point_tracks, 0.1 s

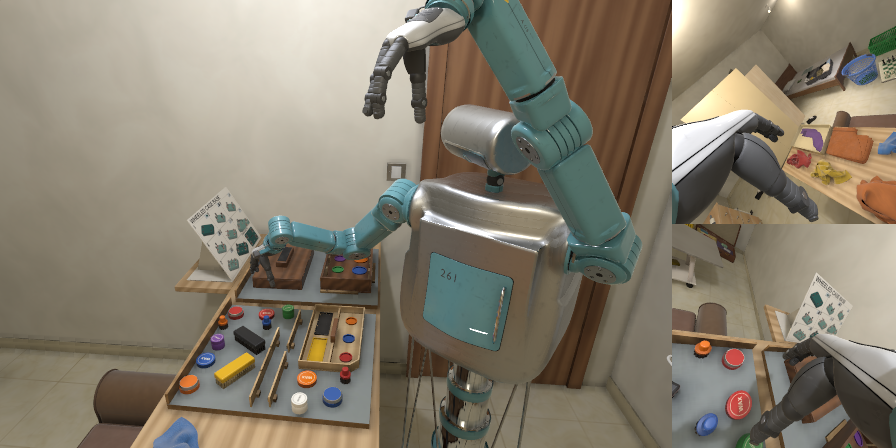R -238 172 1335, 1 92 39, -63 -30 72, 96, tips 15 -12 123, 24 105 124, 6 106 125. L 84 -151 547, -12 96 25, 65 -11 75, 96, tips 15 12 123, 21 -106 124, 4 -106 125. Base. Camera 847, -1 -92 -39
0: (259.3, 242.3, 1.288)
1: (271.4, 282.5, 1.293)
2: (253.7, 268.7, 1.377)
3: (0.015, -0.012, 0.123)
4: (0.024, 0.105, 0.124)
5: (0.006, 0.106, 0.125)
10: (412.6, 12.9, 0.517)
11: (419.1, 114.0, 0.591)
12: (372.3, 105.8, 0.504)
13: (0.015, 0.012, 0.123)
14: (0.021, -0.106, 0.124)
15: (0.004, -0.106, 0.125)
base: (0.000, 0.000, 0.000)

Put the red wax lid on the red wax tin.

0: (260.2, 253.3, 1.303)
1: (271.3, 292.2, 1.313)
2: (255.6, 279.5, 1.387)
3: (0.015, -0.001, 0.124)
4: (0.024, 0.091, 0.125)
5: (0.006, 0.094, 0.125)
10: (412.9, 12.9, 0.517)
11: (419.3, 114.0, 0.591)
12: (372.5, 105.8, 0.504)
